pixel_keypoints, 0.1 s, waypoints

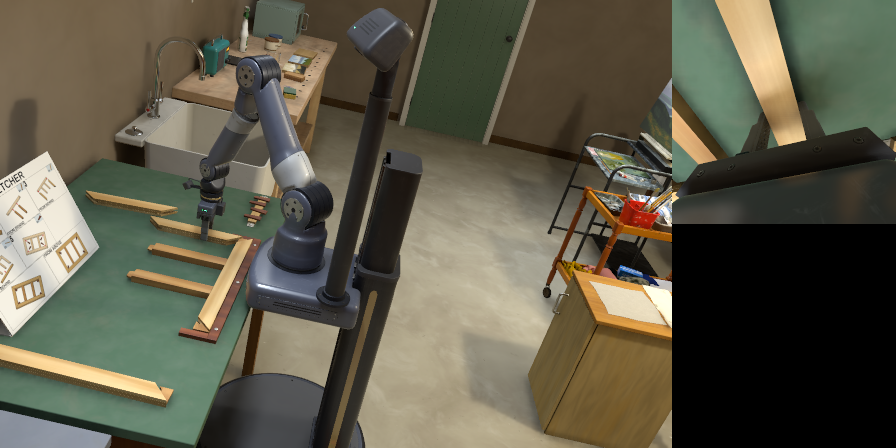R -403 27 1927, -20 87 46, 10 -44 89, 42. Base. Camera 1002, 20 -87 -46

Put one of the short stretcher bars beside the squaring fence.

R381463501375519503379509498 B500500500
